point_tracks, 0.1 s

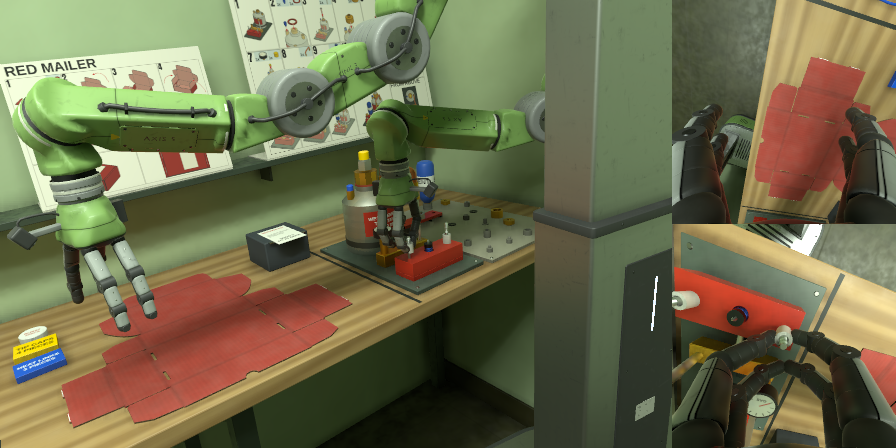R 138 41 1055, 12 94 32, -57 33 -76, 11, tips 19 -13 146, 18 14 147, -18 6 143, -18 -6 143. L -310 107 687, 12 94 31, -73 -13 67, 126, tips 18 74 147, 18 -74 147, -18 -74 147, -18 74 147. Base. Camera 458, -12 -94 -31
0: (395.2, 187.7, 1.017)
1: (403.5, 239.7, 1.067)
2: (396.6, 245.0, 1.043)
3: (0.019, -0.013, 0.146)
4: (0.018, 0.014, 0.147)
5: (-0.018, 0.006, 0.143)
6: (-0.018, -0.006, 0.143)
10: (86.4, 218.6, 0.650)
11: (89.2, 289.2, 0.736)
12: (135.0, 314.1, 0.639)
13: (0.018, 0.074, 0.147)
14: (0.018, -0.074, 0.147)
15: (-0.018, -0.074, 0.147)
16: (-0.018, 0.074, 0.147)
base: (0.000, 0.000, 0.000)

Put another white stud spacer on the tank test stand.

0: (396.0, 193.4, 1.021)
1: (402.8, 246.0, 1.066)
2: (398.4, 249.4, 1.051)
3: (0.019, 0.000, 0.141)
4: (0.018, -0.007, 0.138)
5: (-0.018, -0.003, 0.138)
6: (-0.018, 0.003, 0.138)
